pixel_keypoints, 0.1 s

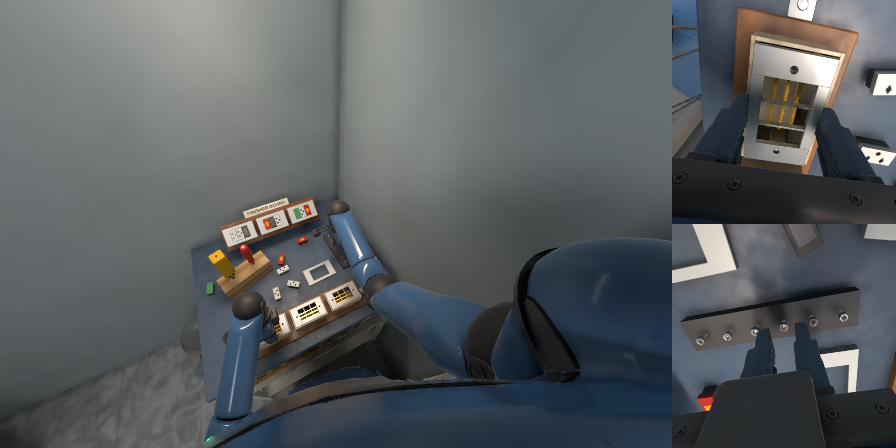R 9 94 945, 0 63 78, 48 68 -55, 22. L -217 346 737, 0 63 78, -44 -70 56, 62. Base. Camera 851, 0 -63 -78

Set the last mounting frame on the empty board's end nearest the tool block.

R501507505499527505503538504 L424639500430640497437672504 B500500500
